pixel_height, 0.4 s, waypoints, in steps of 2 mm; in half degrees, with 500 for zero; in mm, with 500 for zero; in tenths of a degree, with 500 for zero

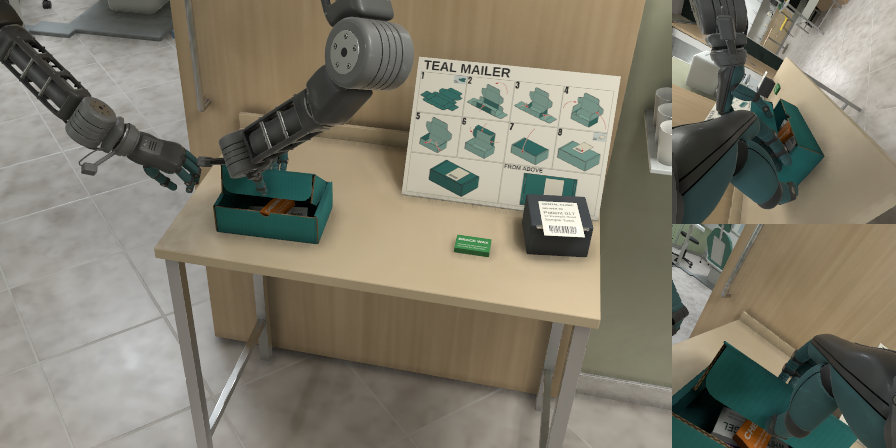R -148 884 1375, 8 95 31, 19 -31 93, 43, tips 15 17 125, 22 75 126, 4 75 125, -13 75 122. L -324 899 1369, 22 90 38, -96 14 22, 21, tips 15 -29 124, 21 -65 125, 4 -65 125, -12 -66 121. Base. Camera 1807, -1 59 81, 100 1 0

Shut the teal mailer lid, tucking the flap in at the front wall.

R265186452513500498486t501504499i499499499m500499501r500500500 L180185454500500500499t500500500i501500500m500500500r500499500
